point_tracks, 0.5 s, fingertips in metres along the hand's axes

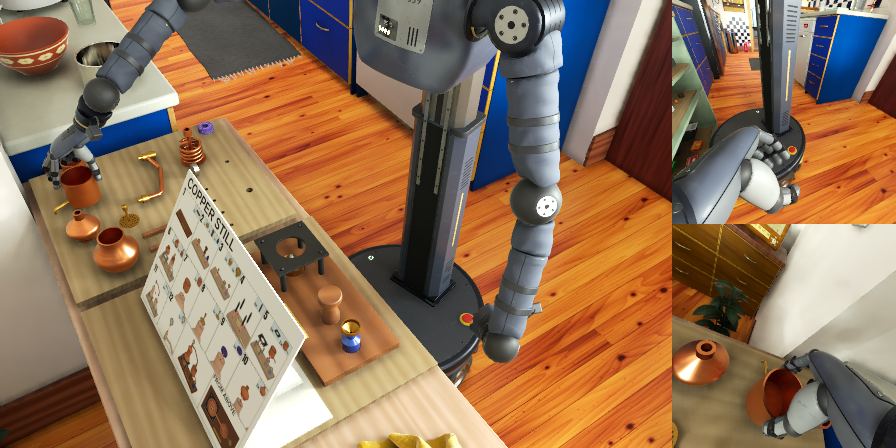R -596 -106 1368, 1 72 69, -97 18 -17, 75, tips 15 6 126, 23 96 127, 6 95 125, -10 40 64, -21 39 57. L 407 247 1429, 55 36 75, 48 60 -64, 37, tips 15 -21 124, 21 -72 126, 4 -73 125, -13 -73 121, -28 -75 109. Base. Camera 1758, 0 -72 -70
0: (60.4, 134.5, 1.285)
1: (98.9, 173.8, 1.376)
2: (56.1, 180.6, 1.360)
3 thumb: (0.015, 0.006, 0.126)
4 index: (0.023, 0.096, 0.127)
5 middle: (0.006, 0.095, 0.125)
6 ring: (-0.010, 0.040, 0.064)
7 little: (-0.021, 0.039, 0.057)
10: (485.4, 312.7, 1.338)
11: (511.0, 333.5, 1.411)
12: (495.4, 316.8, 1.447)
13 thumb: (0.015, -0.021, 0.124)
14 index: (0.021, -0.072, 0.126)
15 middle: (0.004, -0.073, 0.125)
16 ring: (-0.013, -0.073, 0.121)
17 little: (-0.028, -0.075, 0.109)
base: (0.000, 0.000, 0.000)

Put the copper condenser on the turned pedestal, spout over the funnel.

0: (60.4, 134.4, 1.285)
1: (102.1, 173.2, 1.377)
2: (52.8, 180.9, 1.359)
3 thumb: (0.015, -0.004, 0.124)
4 index: (0.023, 0.097, 0.125)
5 middle: (0.006, 0.098, 0.126)
6 ring: (-0.010, 0.040, 0.066)
7 little: (-0.021, 0.039, 0.059)
10: (485.3, 312.7, 1.339)
11: (511.0, 333.5, 1.411)
12: (495.3, 316.7, 1.447)
13 thumb: (0.015, -0.020, 0.124)
14 index: (0.021, -0.073, 0.125)
